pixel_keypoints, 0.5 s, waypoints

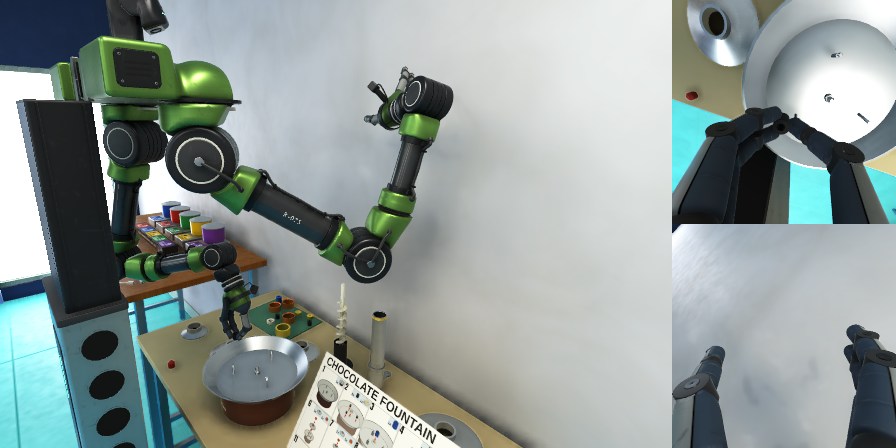R 133 -325 957, -2 -55 84, 65 -65 -41, 126, tips 0 -75 146, 12 74 147, -12 74 147. L -288 318 1080, -9 94 32, 82 25 -51, 6, tips 0 12 145, 12 -11 146, -12 -11 146. Base. Camera 810, 2 -96 -28

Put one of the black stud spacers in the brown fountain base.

R557330499i500500500m500500500 L396636468398693472395689469t500492497i500506498m500506498 B500500500
